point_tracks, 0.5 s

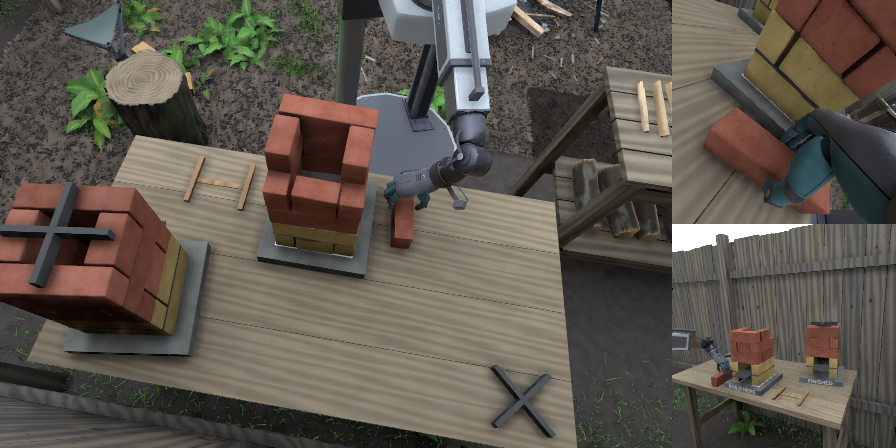R 182 -50 1062, -5 44 90, -100 -9 -1, 58, tips 15 10 122, 21 83 123, 4 84 123, -12 84 119, -28 87 105. Base. Camera 990, 4 -44 -90
0: (413.4, 180.1, 0.954)
1: (418.0, 205.6, 1.062)
2: (388.7, 202.9, 1.062)
3: (0.015, 0.010, 0.122)
4: (0.021, 0.083, 0.123)
5: (0.004, 0.084, 0.123)
6: (-0.012, 0.084, 0.119)
7: (-0.028, 0.087, 0.105)
base: (0.000, 0.000, 0.000)

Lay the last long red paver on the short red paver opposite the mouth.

0: (411.7, 183.9, 0.969)
1: (414.1, 208.5, 1.077)
2: (389.9, 206.2, 1.077)
3: (0.015, 0.016, 0.122)
4: (0.021, 0.079, 0.123)
5: (0.004, 0.074, 0.123)
6: (-0.012, 0.074, 0.119)
7: (-0.028, 0.093, 0.103)
